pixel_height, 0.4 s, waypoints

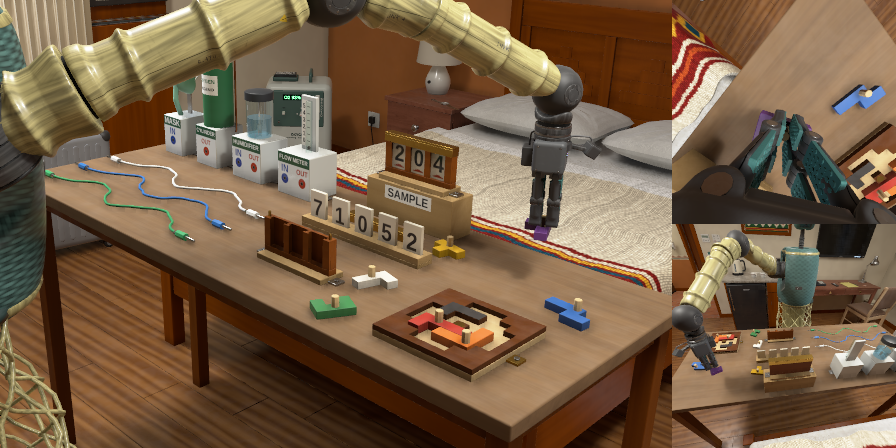R 389 535 1468, 1 100 1, -32 1 -95, 8. Camera 665, 1 36 93, 100 -1 0

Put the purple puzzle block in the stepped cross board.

R524240139500528501492
